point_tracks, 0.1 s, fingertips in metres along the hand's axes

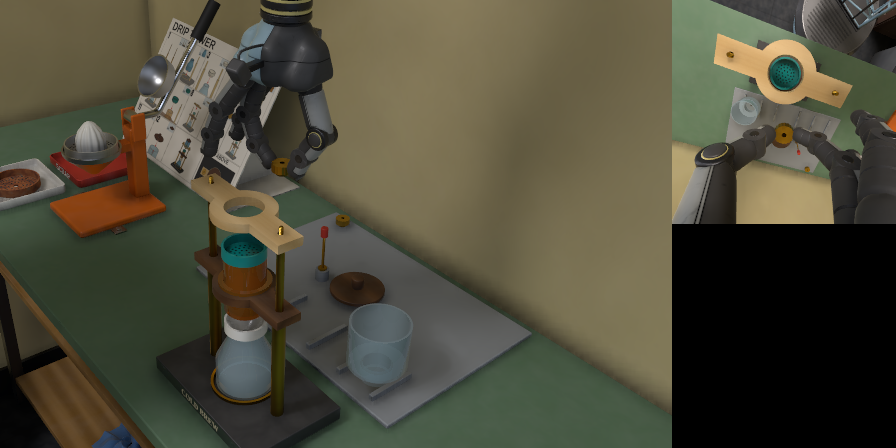R -68 -85 968, -6 86 51, -83 -33 45, 21, tips 0 -23 175, 30 95 176, 0 21 177, -30 100 175. Base. Camera 771, 6 -86 -51
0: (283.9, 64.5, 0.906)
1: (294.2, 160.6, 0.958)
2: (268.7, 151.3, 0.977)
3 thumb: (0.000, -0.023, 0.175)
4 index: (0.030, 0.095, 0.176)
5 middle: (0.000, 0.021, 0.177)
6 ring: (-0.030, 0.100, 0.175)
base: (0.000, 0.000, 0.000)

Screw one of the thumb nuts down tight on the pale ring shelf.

0: (285.1, 53.5, 0.855)
1: (292.1, 153.2, 0.912)
2: (272.6, 148.3, 0.921)
3 thumb: (0.000, -0.015, 0.172)
5 middle: (0.000, 0.009, 0.173)
6 ring: (-0.030, 0.099, 0.175)
